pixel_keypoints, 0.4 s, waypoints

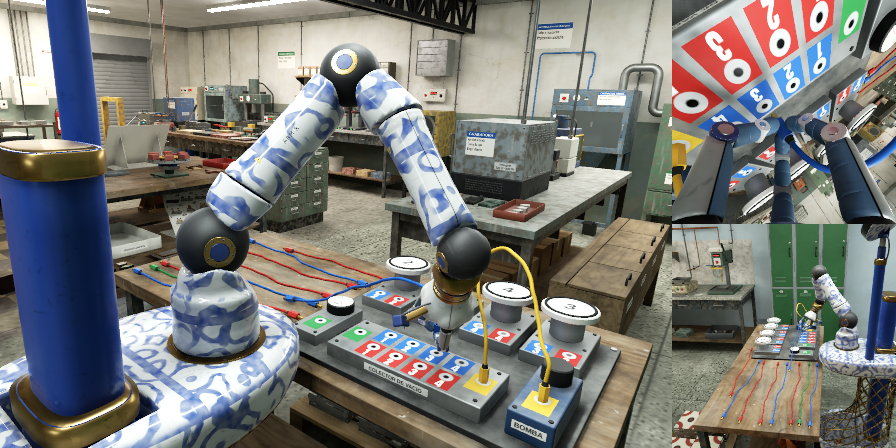R 186 191 878, 3 59 80, 8 -80 59, 10, tips 0 -15 143, 11 4 145, -12 4 145. Base. Camera 1363, 3 -96 -26

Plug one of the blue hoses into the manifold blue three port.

R611609501601665503600646499t500515491i473488481m526488481 B500500500
